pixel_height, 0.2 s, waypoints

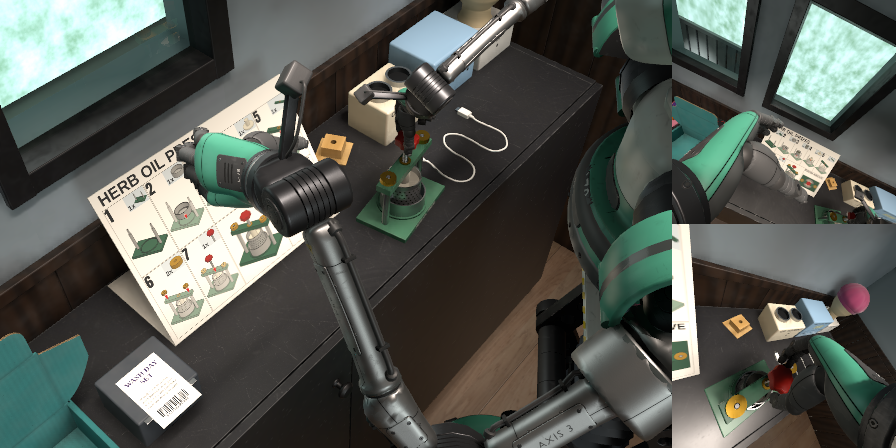R 129 966 1067, 0 100 0, -2 0 100, 46, tips 13 15 125, 24 77 126, 6 76 126, -10 41 57, -22 42 52. L -99 606 662, 15 55 82, 99 -6 -14, 96, tips 15 12 123, 21 -106 124, 4 -106 125, -13 -107 122, -28 -104 102. Base. Camera 1150, 0 75 66, 100 0 0

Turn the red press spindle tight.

R406136185500443500511t502496500i500506500m500507500r500499506l501498505 L248140544 B500500500
